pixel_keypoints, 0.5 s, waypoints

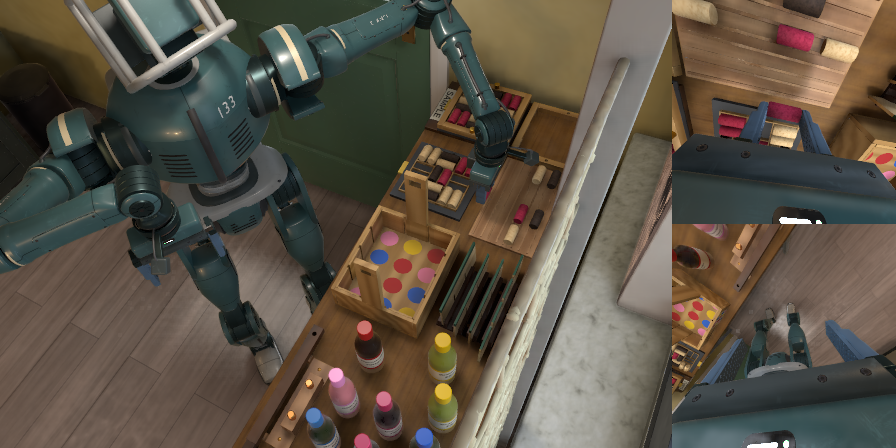R -257 68 1050, 13 55 82, -90 42 -13, 110. L 341 -78 1390, 12 54 83, -48 77 -43, 44. Base. Camera 1221, -13 -55 -82

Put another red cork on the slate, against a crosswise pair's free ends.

R326501500386534500316581500 L598376532590442529600416527 B500500500
